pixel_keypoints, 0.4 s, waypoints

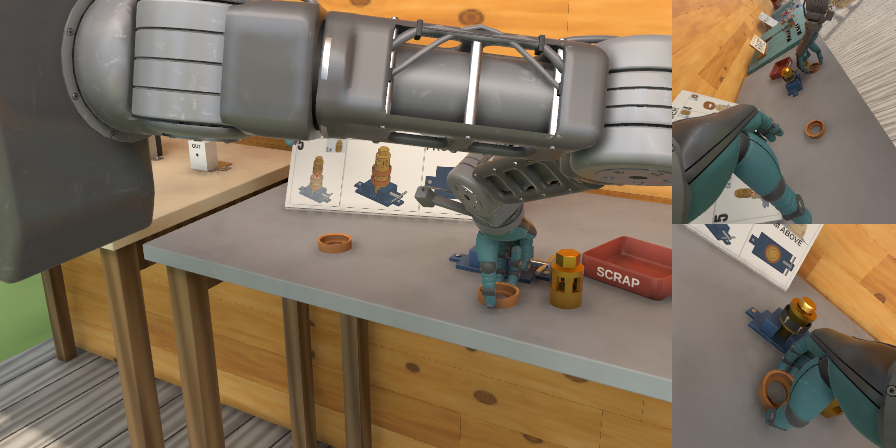R 226 89 1085, 5 93 35, 48 -33 81, 51, tips 15 13 125, 24 79 126, 6 79 126, -10 43 56. L -132 -148 1336, 5 94 34, -96 -5 29, 96, tips 15 12 123, 21 -106 124, 4 -106 125, -13 -107 122. Base. Camera 483, -4 -94 -34

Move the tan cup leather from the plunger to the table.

R663474500650614493670576507t500492500i499510500m500510500r500499505 L416265500 B500500500
